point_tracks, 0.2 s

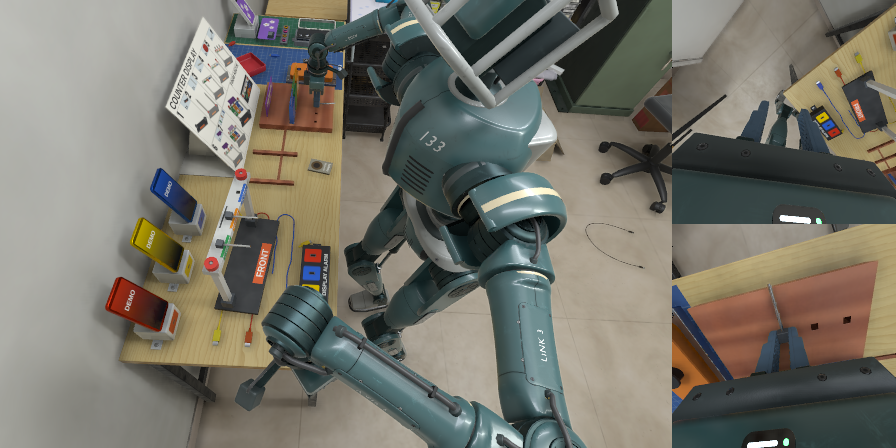R -68 -432 1335, -7 54 84, -3 84 -54, 14. L -51 220 584, -4 55 83, -58 -69 43, 42. Base. Camera 906, 6 -54 -84
0: (316.7, 70.9, 1.234)
1: (316.0, 97.5, 1.344)
2: (315.5, 103.9, 1.326)
10: (299.6, 343.1, 0.484)
11: (291.8, 348.6, 0.597)
12: (313.4, 382.8, 0.571)
base: (0.000, 0.000, 0.000)

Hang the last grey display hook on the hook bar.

0: (316.9, 66.3, 1.220)
1: (316.1, 94.9, 1.326)
2: (315.8, 98.7, 1.315)
10: (299.7, 343.0, 0.484)
11: (291.8, 348.5, 0.597)
12: (313.5, 382.7, 0.571)
